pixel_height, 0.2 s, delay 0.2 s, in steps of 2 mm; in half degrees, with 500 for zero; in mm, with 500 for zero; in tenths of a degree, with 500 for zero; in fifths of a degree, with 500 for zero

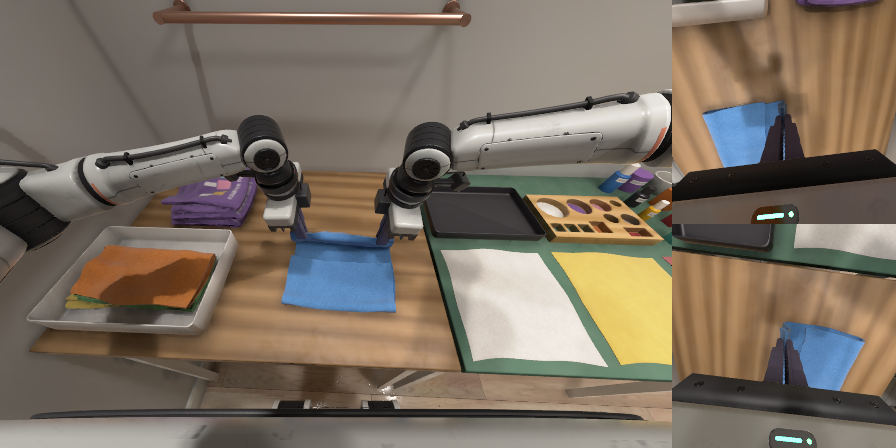R 108 429 317, -7 98 16, -4 16 -99, 4. L -83 428 334, 8 98 16, 4 -16 99, 4. Base. Head 0 50. Camera 1279, 0 77 64, 100 0 0

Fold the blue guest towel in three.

R382248428507499501496 L298241428507500499496 B500500500
